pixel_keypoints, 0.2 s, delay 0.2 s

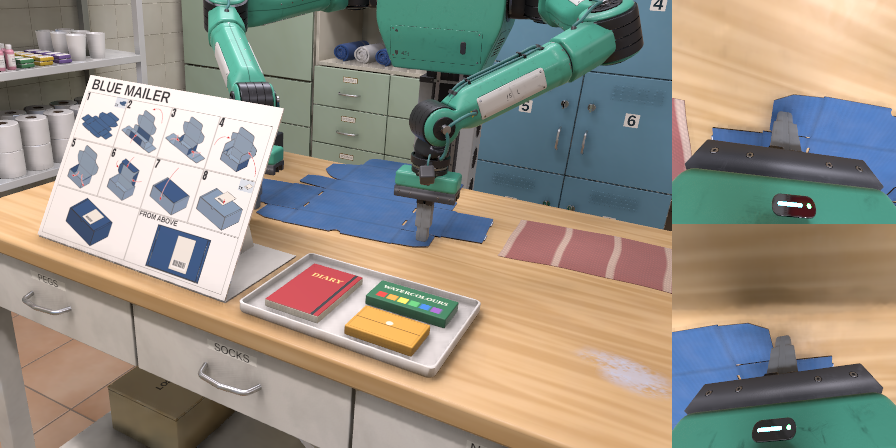R -167 -44 1268, -4 92 39, -93 -18 32, 0. L 160 18 1150, -5 92 38, -93 -18 33, 0. Base. Camera 468, 4 -92 -39

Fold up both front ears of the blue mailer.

R422385496427471497419468497 L589426503578515504588518504 B500500500
